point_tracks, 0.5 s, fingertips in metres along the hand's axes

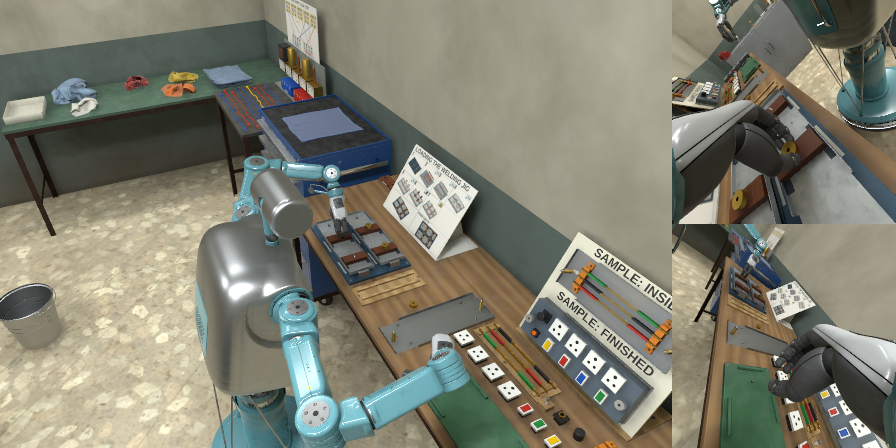R 254 346 1245, 9 64 76, 19 -76 62, 22, tips 15 29 124, 22 65 125, 4 65 125. L 12 30 1928, 4 82 57, -34 -52 78, 17, tips 18 -30 124, 23 -62 125, 4 -63 125. Base. Camera 1198, -4 -82 -57
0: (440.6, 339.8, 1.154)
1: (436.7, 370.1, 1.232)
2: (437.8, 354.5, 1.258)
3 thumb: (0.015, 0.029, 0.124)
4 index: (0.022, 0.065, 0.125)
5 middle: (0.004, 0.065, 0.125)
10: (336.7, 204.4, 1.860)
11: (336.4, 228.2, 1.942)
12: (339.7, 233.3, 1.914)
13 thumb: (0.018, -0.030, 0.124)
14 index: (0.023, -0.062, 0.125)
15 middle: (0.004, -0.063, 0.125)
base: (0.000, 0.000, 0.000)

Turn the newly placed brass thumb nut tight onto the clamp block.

0: (440.9, 339.8, 1.154)
1: (437.0, 370.2, 1.232)
2: (438.1, 354.4, 1.258)
4 index: (0.022, 0.066, 0.125)
10: (337.1, 204.6, 1.859)
11: (340.3, 229.6, 1.934)
12: (336.2, 232.1, 1.921)
13 thumb: (0.016, -0.061, 0.110)
14 index: (0.021, -0.047, 0.119)
15 middle: (0.005, -0.047, 0.118)
